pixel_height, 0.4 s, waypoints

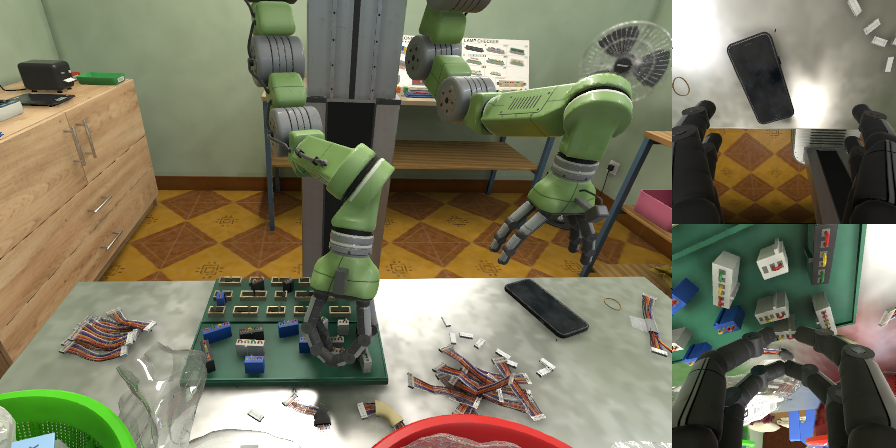R 17 438 369, -10 91 -40, 97 0 -25, 16, tips 19 -14 146, 18 17 146, -18 5 142, -18 -5 142. L 380 373 550, 0 100 0, -100 0 -5, 126, tips 18 74 147, 18 -74 147, -18 -74 147, -18 74 147. Base. Camera 490, 2 51 86, 100 -4 0

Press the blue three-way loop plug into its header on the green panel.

R307349060500480500485t500518492i500473488m500486493r500513493 L539251117 B500500500
